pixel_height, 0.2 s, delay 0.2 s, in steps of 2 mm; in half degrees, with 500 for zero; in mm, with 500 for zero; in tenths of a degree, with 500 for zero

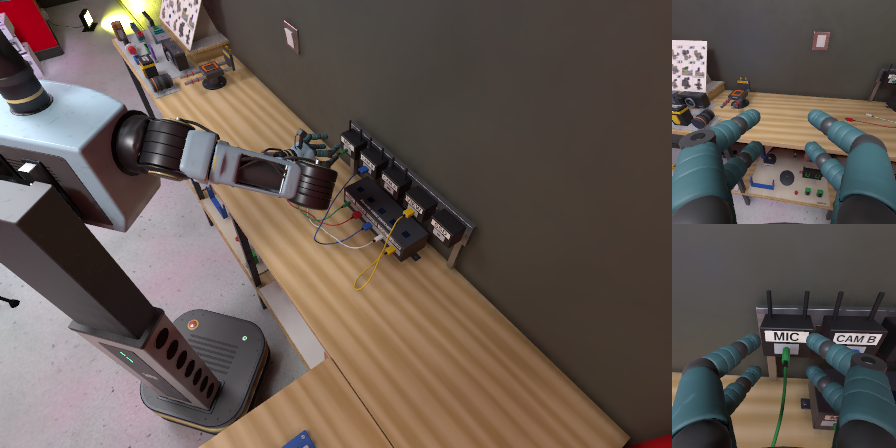R -24 791 919, 77 21 61, 62 -1 -78, 43, tips 19 -30 131, 19 29 131, -19 31 131, -19 -32 131. L -799 683 1011, 72 21 67, 68 0 -73, 44, tips 19 30 131, 19 -30 131, -19 -30 131, -19 30 131. Base. Camera 1852, 0 79 62, 100 0 0

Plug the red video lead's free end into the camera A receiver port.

R300145537500463500501t500500500i500501500m500498500r500501500 L070099584500500500500t500500500i500500500m500500500r500500500 B500500500
